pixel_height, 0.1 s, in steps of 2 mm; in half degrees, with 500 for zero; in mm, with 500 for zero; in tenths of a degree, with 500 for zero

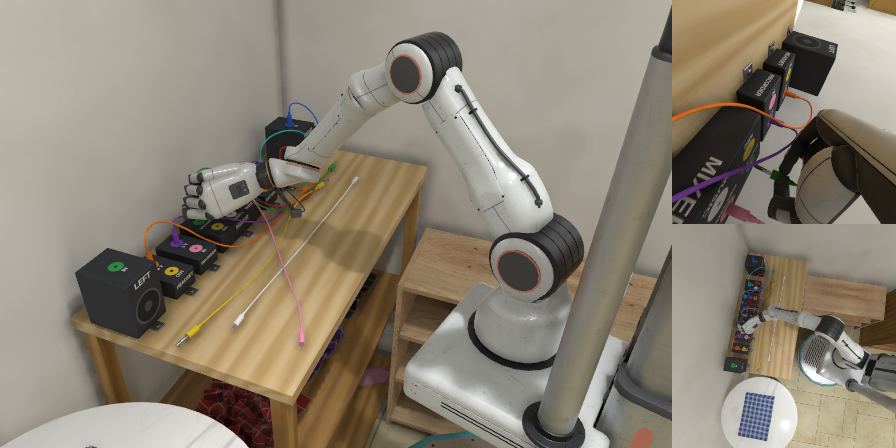R -338 676 1121, -77 36 53, -56 0 -83, 0, tips 25 48 155, 26 75 158, 9 64 88, -14 62 79, -32 60 72. Base. Camera 1620, 0 55 84, 100 -1 0

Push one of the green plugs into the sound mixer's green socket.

R191203469500500500500t500512495i502489494m500500500r500500500l501499500 B500500500
